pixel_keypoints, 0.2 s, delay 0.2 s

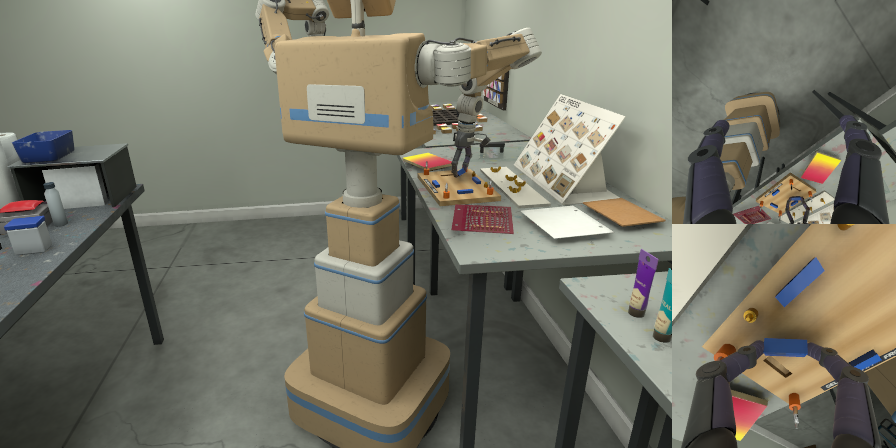R 441 -189 1735, -2 89 46, -64 34 -69, 44, tips 0 -29 146, 0 32 146. L -68 -551 1981, 6 92 40, 65 -34 68, 126, tips 0 75 146, 0 -74 147. Base. Camera 1412, -6 -92 -40

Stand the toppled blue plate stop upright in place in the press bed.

R616370515624417498618422503t500516496i500477494 L480250500 B500500500
